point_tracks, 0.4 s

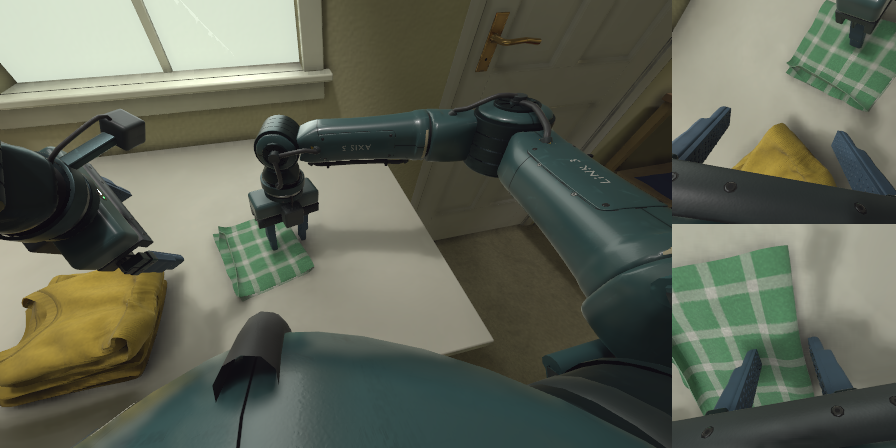R -97 28 519, -8 69 72, 87 -31 39, 50. L -252 5 339, -12 18 98, 66 75 -6, 106. Base. Head -14 48. Camera 1225, 0 -66 -75
0: (282.9, 190.3, 0.433)
1: (270.2, 242.9, 0.505)
2: (303.0, 231.5, 0.533)
10: (59.6, 203.8, 0.222)
11: (173.4, 263.6, 0.336)
12: (114.8, 191.3, 0.343)
base: (0.000, 0.000, 0.000)
head: (-0.241, 0.846)

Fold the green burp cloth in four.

0: (282.5, 191.1, 0.434)
1: (272.2, 242.7, 0.508)
2: (300.5, 232.7, 0.532)
